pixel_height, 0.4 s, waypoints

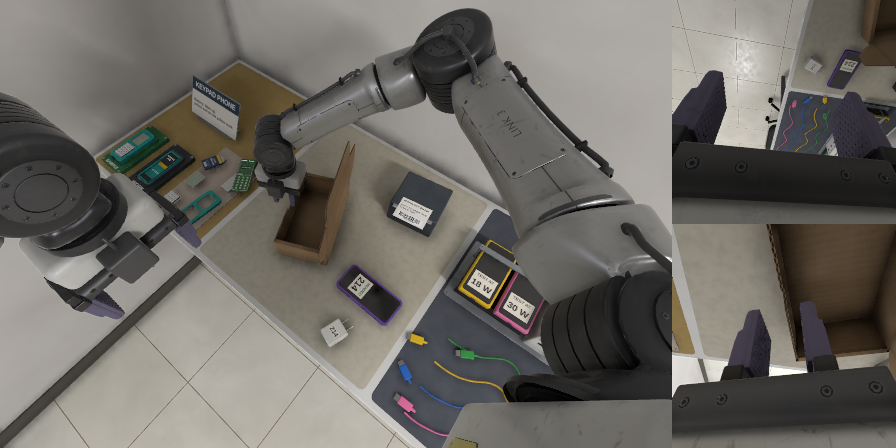R -114 626 426, 0 100 0, 97 0 -26, 30. L -208 337 135, 0 100 0, 62 0 78, 94. Base. Head -52 61. Camera 734, 0 87 49, 100 0 0

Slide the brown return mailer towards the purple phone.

R288206057500500500500 L146265397 B500500500 E499499
